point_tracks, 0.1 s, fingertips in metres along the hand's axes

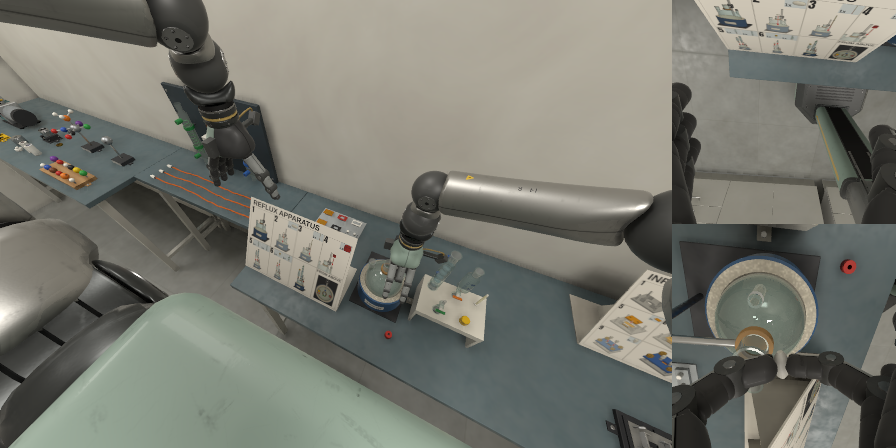R 180 136 658, -1 64 77, -28 73 -62, 5, tips 0 -14 129, 23 83 143, 0 9 130, -23 83 143. L -205 -93 518, 0 64 77, 90 33 -28, 126, tips 0 76 145, 23 -74 147, 0 -74 147, -23 -74 147. Base. Camera 829, 0 -64 -77
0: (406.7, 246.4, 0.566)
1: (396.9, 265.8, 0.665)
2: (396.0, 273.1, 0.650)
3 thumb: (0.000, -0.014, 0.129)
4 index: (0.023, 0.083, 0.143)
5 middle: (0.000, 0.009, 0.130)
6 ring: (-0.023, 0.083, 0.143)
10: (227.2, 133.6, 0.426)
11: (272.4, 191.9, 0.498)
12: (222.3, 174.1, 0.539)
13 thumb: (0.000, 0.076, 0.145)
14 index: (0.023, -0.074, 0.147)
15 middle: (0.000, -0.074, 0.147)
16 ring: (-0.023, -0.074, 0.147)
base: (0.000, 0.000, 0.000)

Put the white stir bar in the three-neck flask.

0: (399.9, 237.5, 0.592)
1: (391.3, 258.0, 0.690)
2: (390.5, 263.5, 0.678)
3 thumb: (0.000, -0.011, 0.127)
5 middle: (0.000, 0.005, 0.128)
10: (227.0, 133.6, 0.427)
11: (272.3, 191.9, 0.499)
12: (222.2, 174.1, 0.539)
